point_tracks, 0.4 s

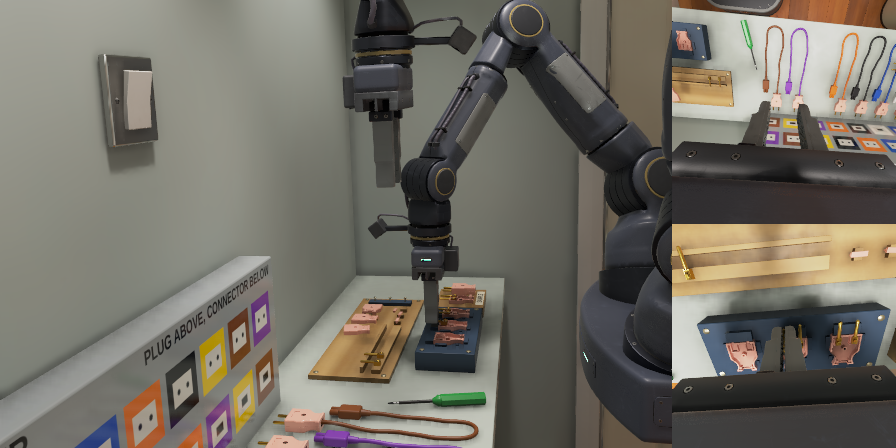R 158 149 1155, 5 98 18, 24 -19 95, 2. L 60 -56 799, 6 98 18, -25 19 -95, 30. Base. Camera 417, -5 -98 -18
0: (429.0, 242.3, 1.133)
1: (430.2, 315.7, 1.144)
2: (431.7, 311.4, 1.166)
10: (383.2, 65.9, 0.777)
11: (383.8, 176.3, 0.775)
12: (391.5, 170.9, 0.823)
base: (0.000, 0.000, 0.000)

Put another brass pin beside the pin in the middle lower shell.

0: (428.2, 245.1, 1.134)
1: (429.3, 318.1, 1.146)
2: (430.7, 314.3, 1.165)
10: (383.1, 65.9, 0.777)
11: (383.7, 176.3, 0.775)
12: (391.5, 170.9, 0.823)
